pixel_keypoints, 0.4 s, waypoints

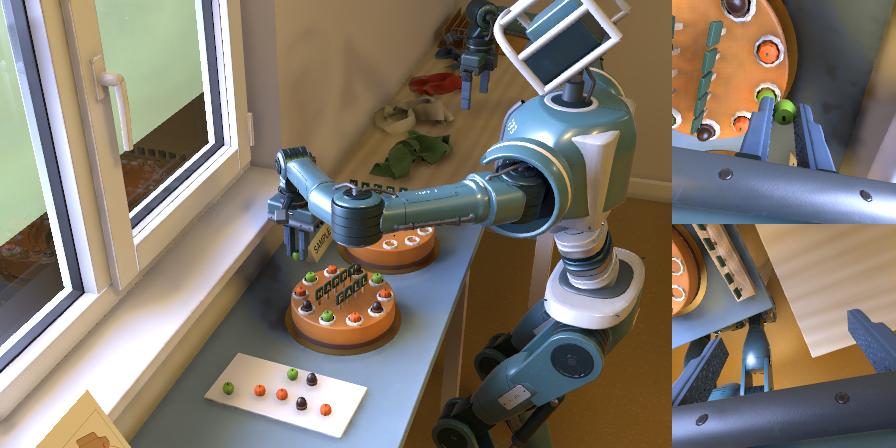R 346 -318 2020, 1 86 51, 50 -45 74, 110. L -81 58 1713, 1 86 52, -87 -25 42, 20. Base. Camera 1070, -1 -86 -51

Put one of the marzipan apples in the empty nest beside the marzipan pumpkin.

R641239500 L491419571486486567499491570
